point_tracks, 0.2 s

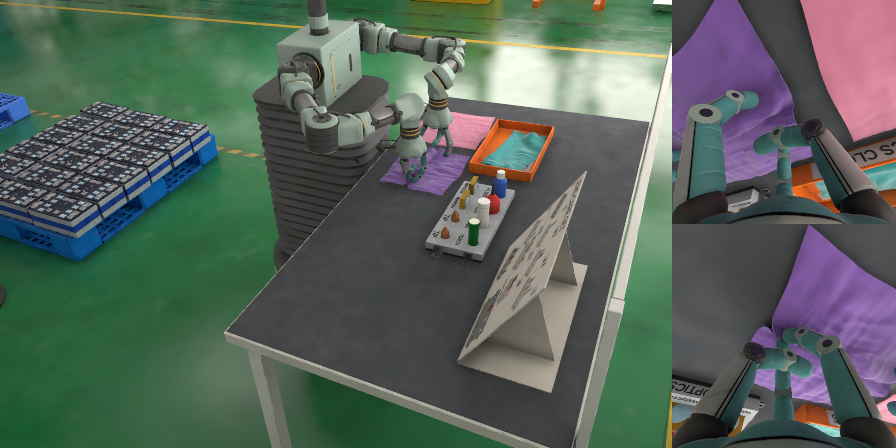R 232 -140 1836, 9 81 58, 52 -54 67, 11, tips 0 24 112, 7 3 146, -8 3 146. L 334 -251 1968, 8 81 59, 48 -55 69, 56, tips 0 -25 111, 35 -21 147, -36 -21 147. Base. Camera 990, -9 -81 -58
0: (409.5, 142.9, 1.767)
1: (408.0, 180.0, 1.826)
2: (412.3, 175.1, 1.846)
3: (0.000, 0.024, 0.112)
4: (0.007, 0.003, 0.146)
5: (-0.008, 0.003, 0.146)
10: (437.0, 113.9, 1.898)
11: (440.3, 141.9, 1.994)
12: (431.9, 152.5, 1.942)
13: (0.000, -0.025, 0.111)
14: (0.035, -0.021, 0.147)
15: (-0.036, -0.021, 0.147)
base: (0.000, 0.000, 0.000)

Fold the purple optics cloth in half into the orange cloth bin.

0: (409.9, 142.5, 1.768)
1: (408.7, 179.2, 1.828)
2: (412.5, 175.0, 1.846)
3: (0.000, 0.024, 0.114)
4: (0.004, 0.003, 0.144)
5: (-0.006, 0.004, 0.145)
10: (436.8, 115.5, 1.901)
11: (440.1, 143.4, 1.997)
12: (431.8, 154.0, 1.945)
13: (0.000, -0.025, 0.110)
15: (-0.036, -0.021, 0.146)
